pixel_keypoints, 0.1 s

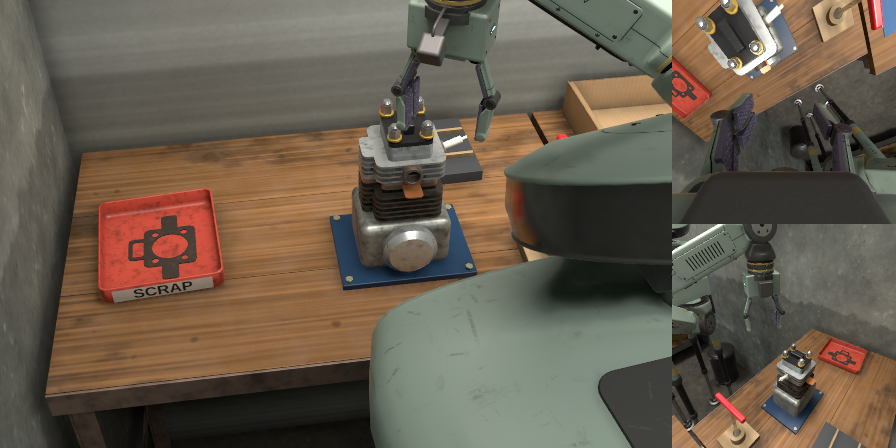R 124 -120 958, 1 75 66, 92 25 -31, 75. Base. Camera 846, -2 -75 -66

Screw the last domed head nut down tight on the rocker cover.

done
